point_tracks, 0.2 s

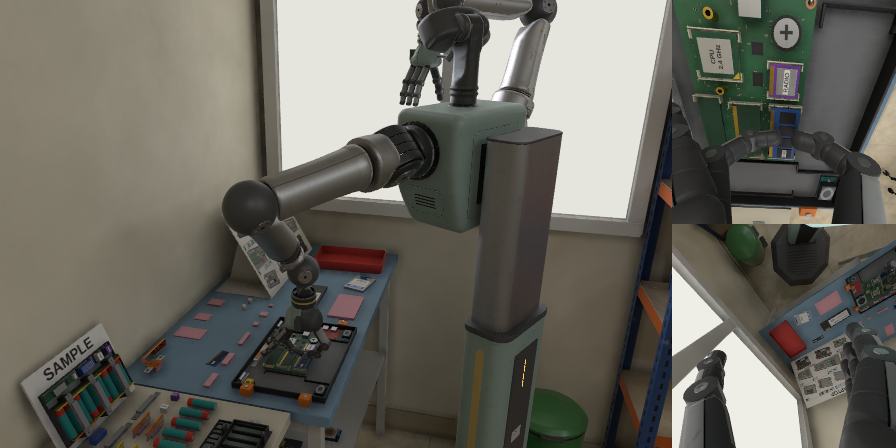R 255 -362 1575, 0 94 33, -70 24 -67, 126, tips 0 -75 145, 23 74 147, 0 74 147, -23 74 147. L -77 329 1367, 0 94 34, 96 9 -25, 8, tips 0 16 128, 23 -103 129, 0 -10 130, -23 -98 133. Base. Camera 790, 0 -94 -34
0: (426.4, 52.9, 1.535)
1: (438.7, 94.6, 1.624)
2: (408.4, 98.8, 1.526)
3: (0.000, -0.075, 0.145)
4: (0.023, 0.074, 0.147)
5: (0.000, 0.074, 0.147)
6: (-0.023, 0.074, 0.147)
10: (303.1, 312.5, 1.327)
11: (309.3, 356.1, 1.364)
12: (298.5, 354.4, 1.371)
13: (0.000, 0.016, 0.128)
14: (0.023, -0.103, 0.129)
15: (0.000, -0.010, 0.130)
16: (-0.023, -0.098, 0.133)
base: (0.000, 0.000, 0.000)

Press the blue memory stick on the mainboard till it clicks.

0: (426.4, 52.8, 1.535)
1: (438.8, 94.6, 1.624)
2: (408.4, 98.8, 1.526)
10: (303.2, 314.6, 1.328)
11: (309.0, 357.9, 1.366)
12: (299.1, 356.3, 1.372)
13: (0.000, 0.014, 0.128)
14: (0.023, -0.102, 0.130)
15: (0.000, -0.008, 0.129)
16: (-0.023, -0.102, 0.129)
